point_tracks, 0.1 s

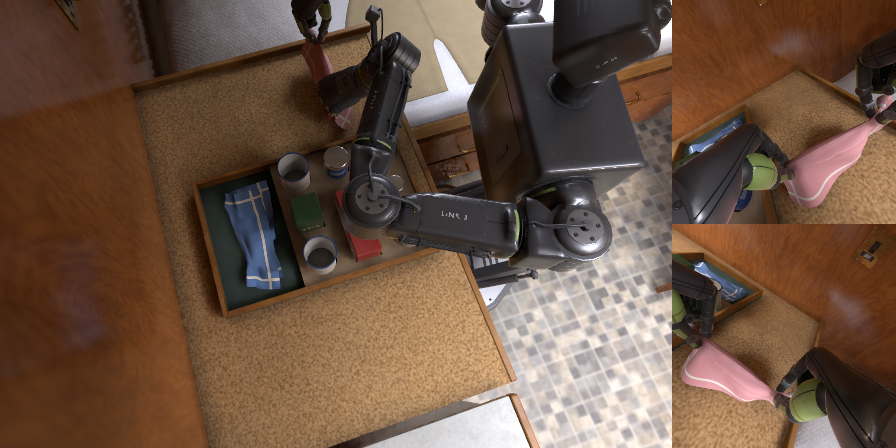R -46 -424 1051, 9 46 88, -93 36 -10, 0, tips 15 38 124, 17 52 125, 7 45 63, -10 43 56, -22 41 51. L -3 -275 1013, -4 9 100, 97 -22 6, 0, tips 15 -41 126, 17 -53 126, 6 -45 63, -10 -43 56, -22 -42 50. Base. Camera 969, 0 -32 -95
0: (307.7, -9.6, 0.945)
1: (319.1, 36.5, 1.052)
2: (311.0, 39.4, 1.050)
3: (0.015, 0.038, 0.124)
4: (0.017, 0.052, 0.125)
5: (0.007, 0.045, 0.063)
6: (-0.010, 0.043, 0.056)
7: (-0.022, 0.041, 0.051)
10: (336.4, 76.3, 0.894)
11: (338.2, 97.5, 1.014)
12: (329.4, 99.4, 1.013)
13: (0.015, -0.041, 0.126)
14: (0.017, -0.053, 0.126)
15: (0.006, -0.045, 0.063)
16: (-0.010, -0.043, 0.056)
17: (-0.022, -0.042, 0.050)
base: (0.000, 0.000, 0.000)

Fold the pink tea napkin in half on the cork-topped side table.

0: (307.6, -9.4, 0.945)
1: (319.1, 36.7, 1.052)
2: (310.9, 39.5, 1.050)
3: (0.016, 0.045, 0.122)
4: (0.017, 0.047, 0.122)
10: (336.8, 74.0, 0.883)
11: (338.7, 96.7, 1.003)
12: (329.8, 98.5, 1.002)
13: (0.017, -0.064, 0.117)
14: (0.020, -0.030, 0.116)
16: (-0.010, -0.043, 0.055)
17: (-0.022, -0.042, 0.051)
